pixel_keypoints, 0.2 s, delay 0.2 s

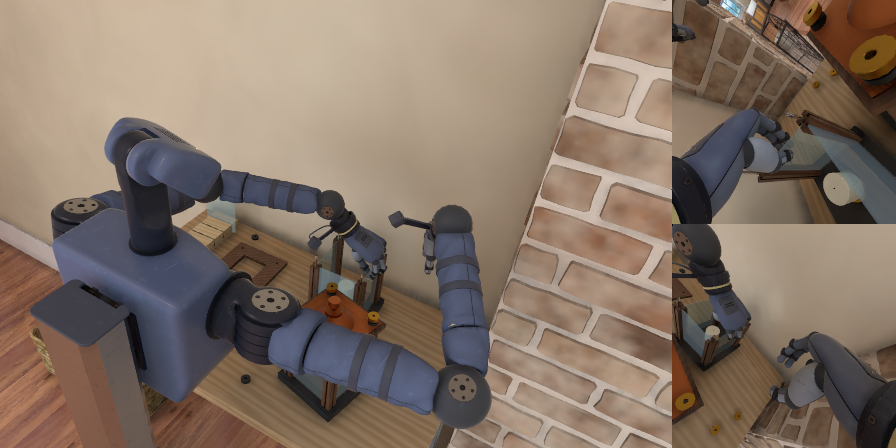R 205 79 1222, -6 76 65, 19 -63 75, 38, tips 15 21 124, 24 73 126, 6 74 126, -10 40 66, -21 39 59. L 89 126 1445, 13 64 75, -83 -35 44, 0, tips 15 -41 124, 22 -55 125, 5 -53 125, -10 -41 57, -21 -38 54. Base. Camera 1994, 7 -79 -61

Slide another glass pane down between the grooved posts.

R602490500591568498592538502t500500500r500500500l501500499 L529528500528567502538574499t500508500i499493500m500493500r500500501l500499500 B500500500
